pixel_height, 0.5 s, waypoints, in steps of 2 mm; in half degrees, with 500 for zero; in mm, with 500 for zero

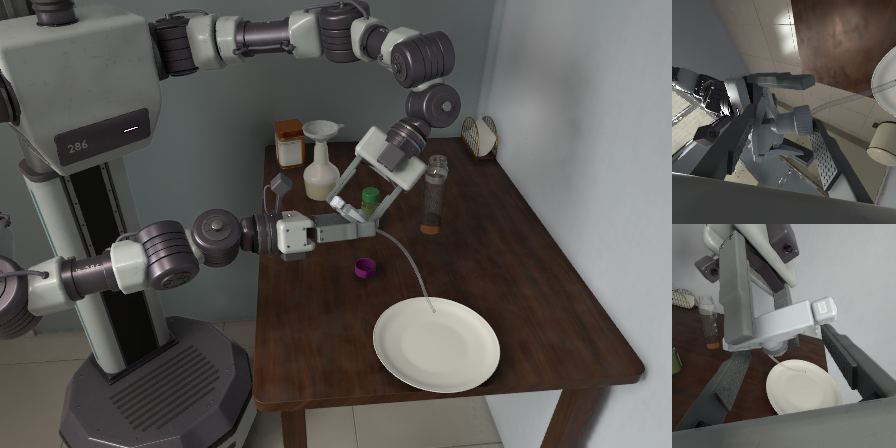R 35 488 695, 95 8 29, 30 -41 -86, 89. L 18 474 705, -62 62 -48, 78 49 -39, 64. Camera 1471, 0 57 82, 100 0 0

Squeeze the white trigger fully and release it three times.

R358222491500500500456 L346213499500500500491
